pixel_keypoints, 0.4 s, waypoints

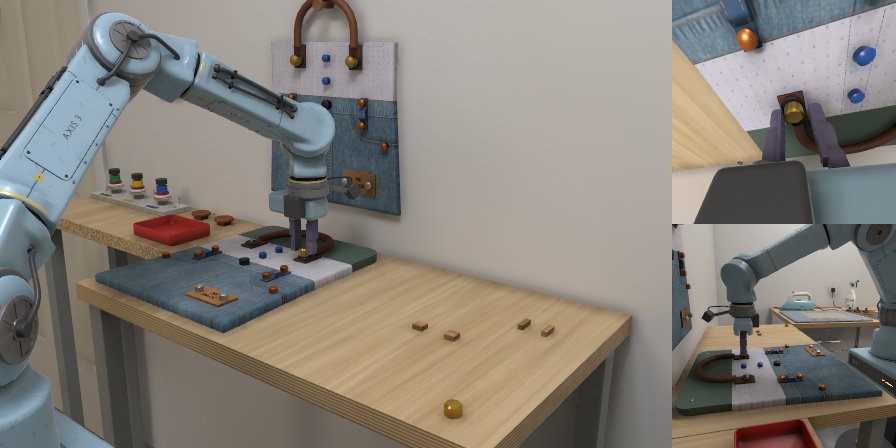R -46 38 1160, 1 96 27, -74 -18 65, 26. Camera 393, -1 -96 -27

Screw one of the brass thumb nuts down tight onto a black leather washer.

R474429503488533512462530495
